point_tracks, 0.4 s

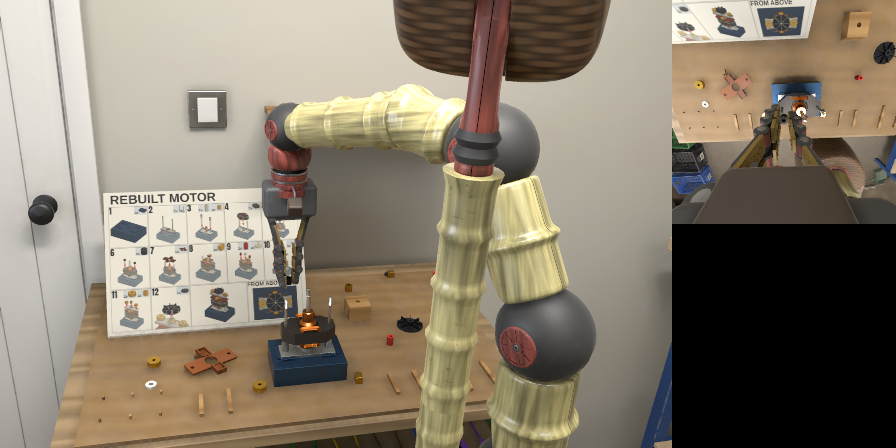R -88 92 1187, -4 92 39, 97 -5 22, 12. Base. Camera 766, 5 -92 -39
0: (287.9, 212.7, 1.140)
1: (278.7, 273.3, 1.183)
2: (295.7, 272.1, 1.190)
base: (0.000, 0.000, 0.000)

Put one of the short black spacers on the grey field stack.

0: (286.3, 215.1, 1.134)
1: (278.9, 275.8, 1.178)
2: (291.9, 274.9, 1.184)
